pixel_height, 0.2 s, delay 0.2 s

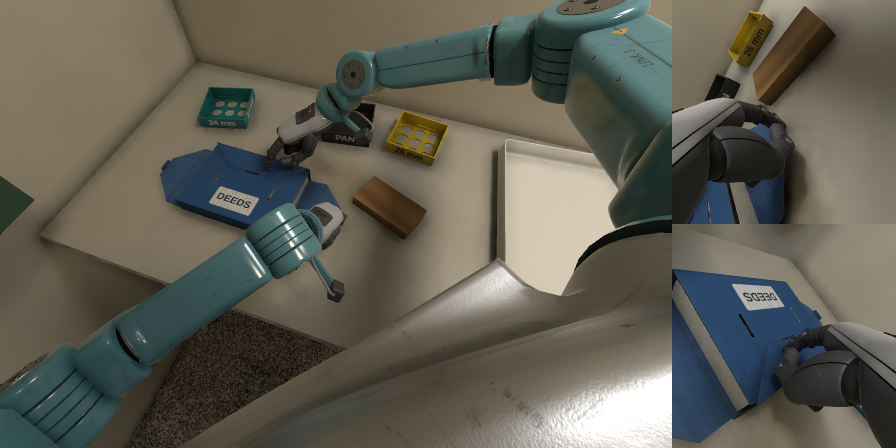R -75 508 438, -8 100 -1, -100 -8 -5, 0, tips 32 78 95, 29 110 121, 5 40 64. L -34 530 266, -20 98 7, -50 -4 -87, 0, tips 33 -78 95, 29 -110 121, 5 -40 64. Base. Head -29 60. Camera 546, 0 87 50, 100 0 0

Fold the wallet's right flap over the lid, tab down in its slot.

R299162037500500499500t501500500i499497502m500500501 L312237027500500500500t500500500i500500500m501501500 B500500500
